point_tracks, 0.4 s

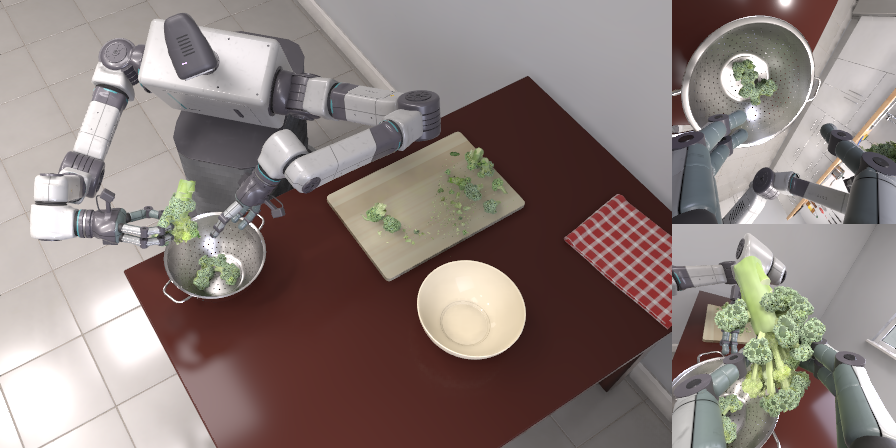R -354 6 1509, 99 4 12, 8 51 -86, 43, tips 0 -41 145, 12 17 147, -12 22 146. L -244 5 1631, -58 67 46, -41 25 -88, 81, tips 0 50 145, 12 -49 146, -12 -49 147. Camera 1587, 2 -55 -83
0: (106.9, 223.5, 1.495)
1: (167.7, 218.3, 1.536)
2: (164.1, 233.5, 1.483)
3: (0.000, -0.041, 0.145)
4: (0.012, 0.017, 0.147)
5: (-0.012, 0.022, 0.146)
10: (255.3, 188.4, 1.576)
11: (214.8, 230.9, 1.587)
12: (239.0, 219.8, 1.675)
13: (0.000, 0.050, 0.145)
14: (0.012, -0.049, 0.146)
15: (-0.012, -0.049, 0.147)

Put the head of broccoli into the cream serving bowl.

0: (106.8, 223.3, 1.495)
1: (167.1, 219.7, 1.530)
2: (164.4, 231.4, 1.489)
3: (0.000, -0.006, 0.135)
4: (0.012, -0.012, 0.133)
5: (-0.012, -0.003, 0.136)
10: (271.4, 191.0, 1.558)
11: (221.7, 225.8, 1.549)
12: (238.5, 215.5, 1.644)
15: (-0.012, -0.049, 0.146)
